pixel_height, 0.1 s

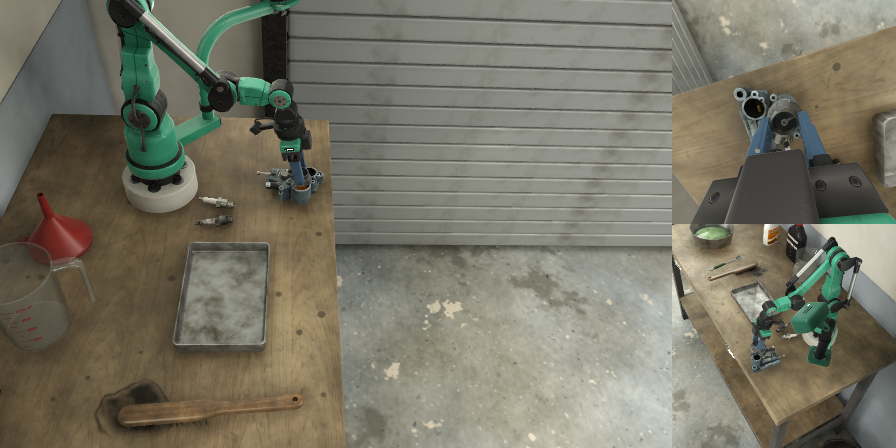R -26 770 857, 20 98 -2, -5 -1 -100, 30. Camera 852, 4 73 68, 100 -6 0

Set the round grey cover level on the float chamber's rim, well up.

R298173073500500500494
